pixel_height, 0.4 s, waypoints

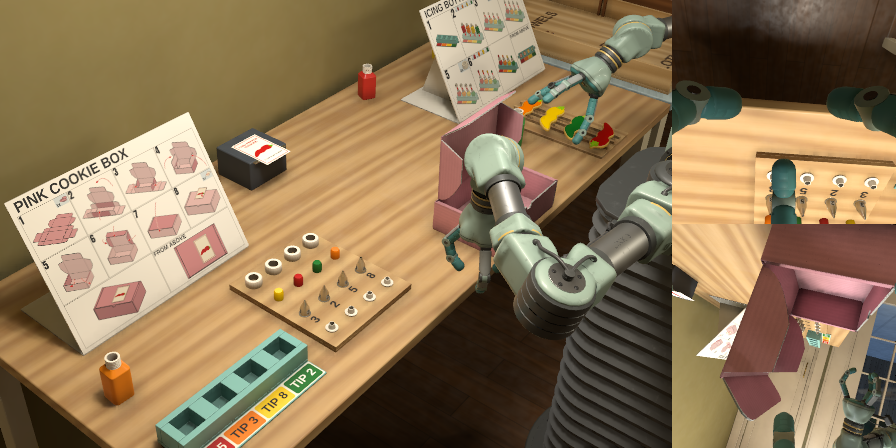R 491 949 1727, -71 61 -34, 35 -11 -93, 142, tips 0 -82 147, 71 41 147, -71 41 147. L 261 982 1199, 0 100 0, -7 0 -100, 59, tips 0 38 139, 32 -19 139, -32 -19 139. Base. Camera 1123, 1 59 81, 100 -1 0

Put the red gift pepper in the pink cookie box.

R555111170500510493500t500503500i498499500m503499500 L477273140500500500501t500499500i500500500m500500499 B500500500
